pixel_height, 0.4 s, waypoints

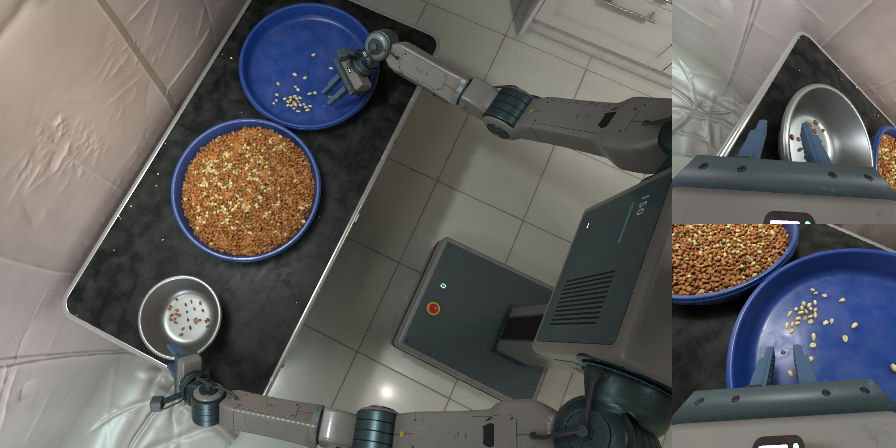R -16 1185 641, -64 72 -29, -41 0 91, 24. L -397 1173 -63, -62 66 42, 10 -47 88, 45. Camera 1237, 0 97 22, 100 0 0

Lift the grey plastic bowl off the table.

R329095052 L170354058500500500481
